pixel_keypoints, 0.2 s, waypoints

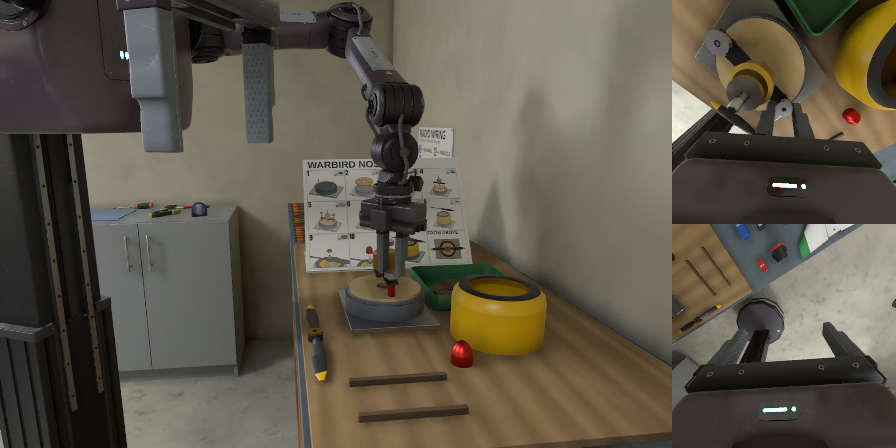R -79 -64 317, 1 98 21, -30 21 -93, 110. L 100 79 840, 1 98 21, 76 13 -64, 24. Base. Camera 374, -1 -98 -21

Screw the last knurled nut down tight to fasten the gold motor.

R373104500 L556467501560568502549562499 B500500500
